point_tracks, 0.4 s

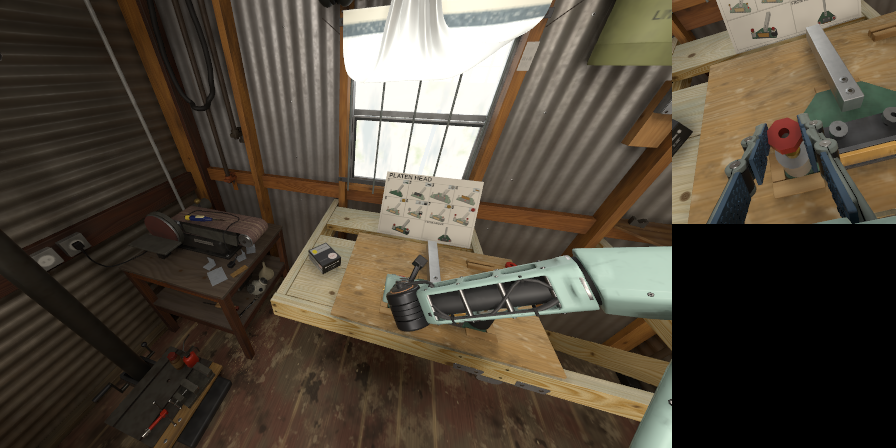R 201 174 686, 24 7 97, 95 17 -25, 36. Base. Camera 688, 0 -81 -58
0: (402.8, 287.8, 0.570)
1: (391.5, 277.6, 0.693)
2: (410.2, 281.8, 0.679)
base: (0.000, 0.000, 0.000)

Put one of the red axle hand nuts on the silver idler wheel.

0: (402.0, 291.5, 0.580)
1: (392.4, 281.2, 0.702)
2: (407.4, 284.7, 0.691)
